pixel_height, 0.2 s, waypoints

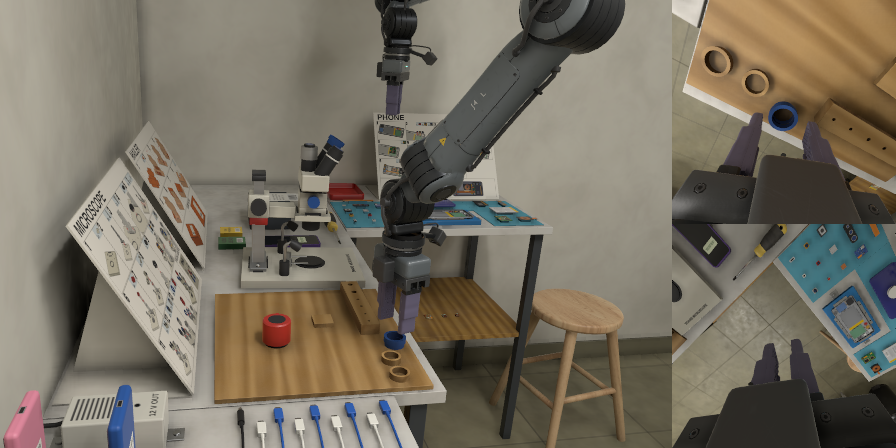R 153 179 1523, 0 100 0, 34 0 94, 17. L 124 456 911, -1 100 0, -51 0 86, 48. Base. Camera 515, 2 31 95, 100 -5 0

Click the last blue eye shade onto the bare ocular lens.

L395323049500500500500 B500500500
